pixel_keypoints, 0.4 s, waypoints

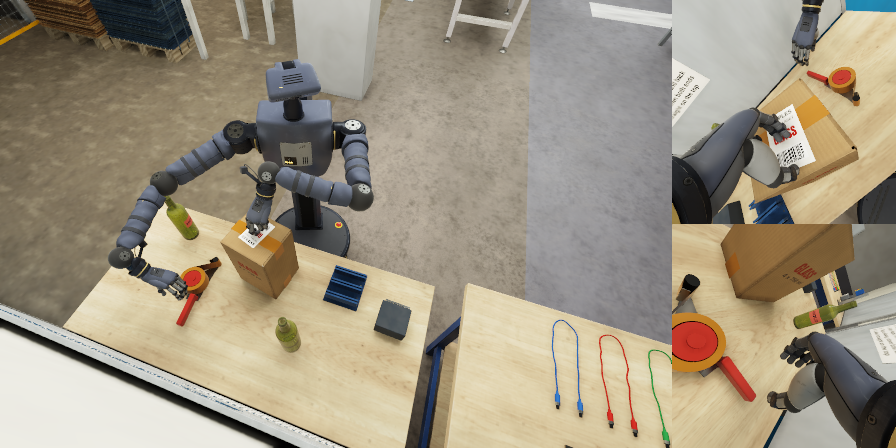R -605 254 1188, 1 80 60, 100 -5 5, 56, tips 15 11 125, 21 82 126, 4 82 126, -12 83 121, -28 84 109. L -275 0 1168, 4 47 88, 51 -77 39, 44, tips 15 -16 124, 23 -75 125, 6 -76 125, -10 -40 66, -21 -39 60. Base. Camera 1320, 1 -55 -84

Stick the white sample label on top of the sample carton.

R327566500329601500346599500t501500500i500500500m500500500r500500500l500500500 L409483489425497492412521488t500500501i501494500m500498501r500500500l499500500 B500500500
